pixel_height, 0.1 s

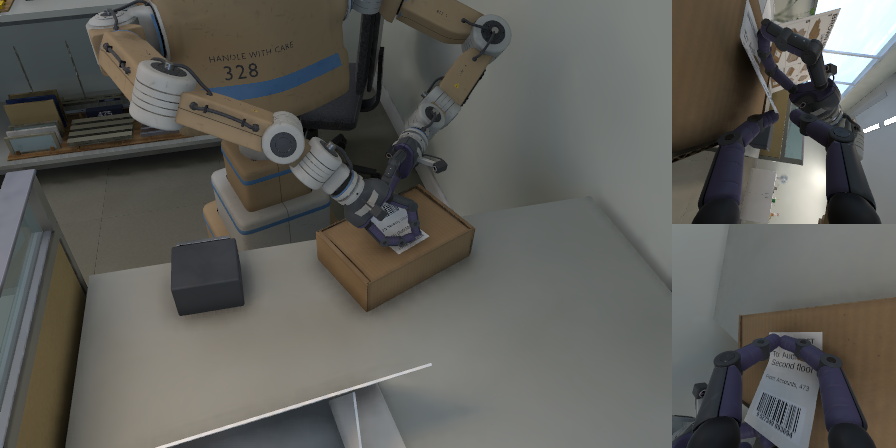R 123 742 779, 72 70 -3, -64 64 -43, 0, tips 0 -12 145, 0 1 142. L 74 706 861, -44 9 -89, 10 -98 -14, 12, tips 0 15 146, 0 -14 146. Base. Camera 832, -1 67 74, 100 2 0

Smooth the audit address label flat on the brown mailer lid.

R409237084500500500503t500501500i500507503 L380191127500501500490t500500500i500510495 B500500500
